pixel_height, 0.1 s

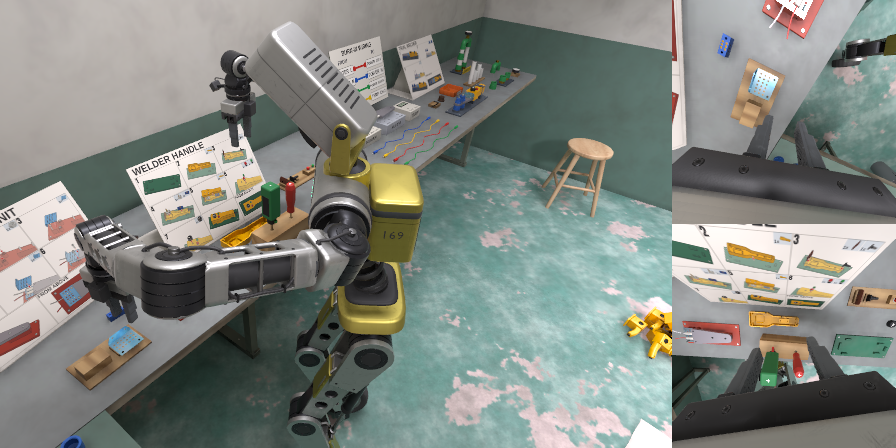R -241 565 1166, 0 100 0, 33 0 94, 62. L -406 724 630, 1 100 -1, 93 -1 -37, 31. Base. Camera 883, 3 59 80, 100 -6 0

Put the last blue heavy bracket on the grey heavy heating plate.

R240137318500500500500 L117313124500512501500 B500500500
